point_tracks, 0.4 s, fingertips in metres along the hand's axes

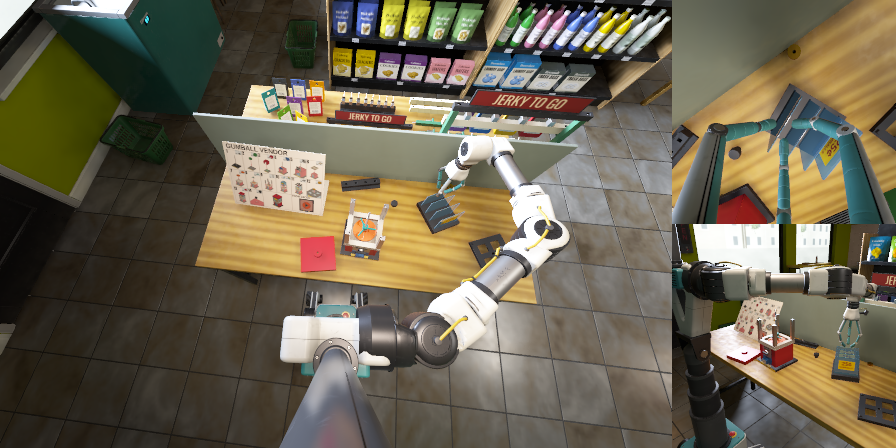R 464 -147 1112, 0 36 93, 35 87 -34, 28, tips 0 -20 200, 18 10 199, -18 10 200. Base. Camera 1124, -1 -36 -93
0: (451.9, 175.0, 1.000)
1: (437.6, 185.2, 1.120)
2: (443.0, 194.2, 1.104)
3 thumb: (0.000, -0.020, 0.200)
4 index: (0.018, 0.010, 0.199)
5 middle: (-0.018, 0.010, 0.200)
base: (0.000, 0.000, 0.000)

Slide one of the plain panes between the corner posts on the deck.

0: (448.8, 179.3, 1.028)
1: (435.2, 188.7, 1.148)
2: (440.3, 197.5, 1.132)
3 thumb: (0.000, -0.021, 0.200)
4 index: (0.018, 0.011, 0.199)
